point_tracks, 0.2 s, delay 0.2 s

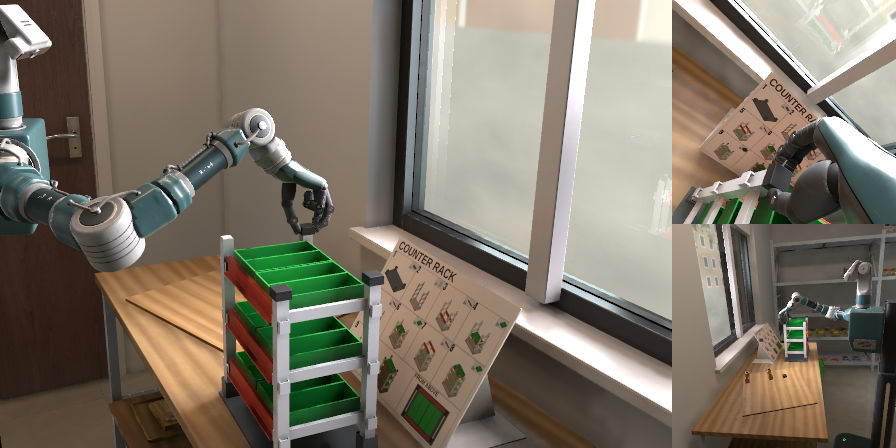R -57 3 1445, 5 98 19, 92 -12 38, 22, tips 14 27 124, 24 63 125, 6 64 124, -10 43 56, -22 42 51. Base. Camera 776, 2 -95 -30
0: (302.1, 163.4, 1.423)
1: (295.8, 226.1, 1.437)
2: (315.8, 223.4, 1.453)
3: (0.014, 0.027, 0.124)
4: (0.024, 0.063, 0.125)
5: (0.006, 0.064, 0.124)
6: (-0.010, 0.043, 0.056)
7: (-0.022, 0.042, 0.051)
base: (0.000, 0.000, 0.000)

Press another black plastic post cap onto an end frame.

0: (303.2, 161.7, 1.421)
1: (300.0, 224.0, 1.437)
2: (312.8, 222.5, 1.448)
3: (0.017, 0.043, 0.120)
4: (0.022, 0.054, 0.123)
5: (0.006, 0.060, 0.124)
7: (-0.021, 0.041, 0.051)
